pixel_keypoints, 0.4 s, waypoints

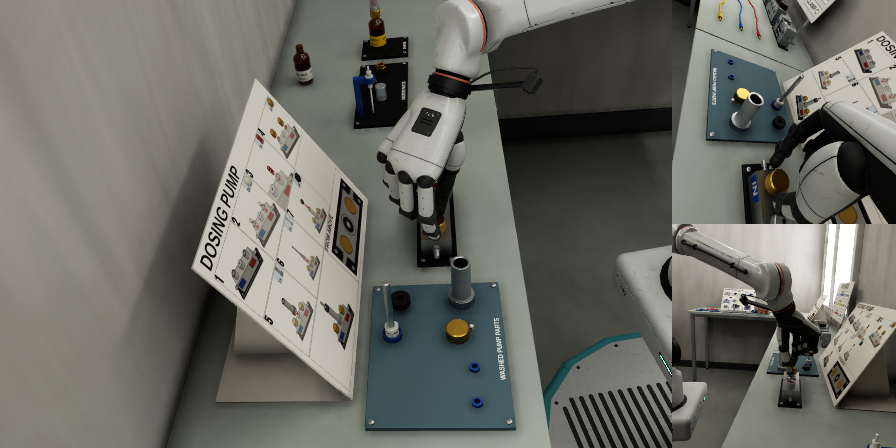R 155 -9 1088, 13 75 65, -63 57 -53, 14, tips 9 41 176, 36 89 178, 10 63 98, -14 59 88, -31 58 79. Camera 793, -14 -75 -65

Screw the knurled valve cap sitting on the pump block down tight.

R595397500600485497593495504t502519499i499480497m500500499r500500500l501500499
